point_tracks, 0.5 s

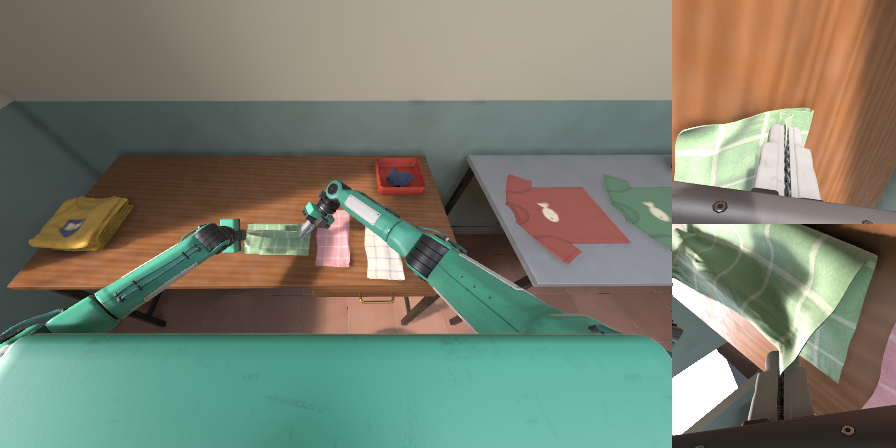R -125 37 837, -66 69 30, 66 34 67, 2. L -349 34 851, 1 -5 100, -1 -100 -5, 2. Base. Head 0 54. Camera 1538, 0 -58 -81
0: (322.0, 210.1, 0.800)
1: (298.9, 232.1, 0.829)
2: (303.4, 233.9, 0.844)
10: (226.4, 235.2, 0.731)
11: (241.9, 229.1, 0.850)
12: (242.0, 234.9, 0.851)
base: (0.000, 0.000, 0.000)
head: (0.001, 0.948)

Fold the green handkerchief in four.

0: (320.4, 220.1, 0.793)
1: (299.5, 243.7, 0.825)
2: (303.4, 244.1, 0.841)
10: (225.9, 251.4, 0.725)
11: (241.1, 239.4, 0.842)
12: (241.5, 245.4, 0.846)
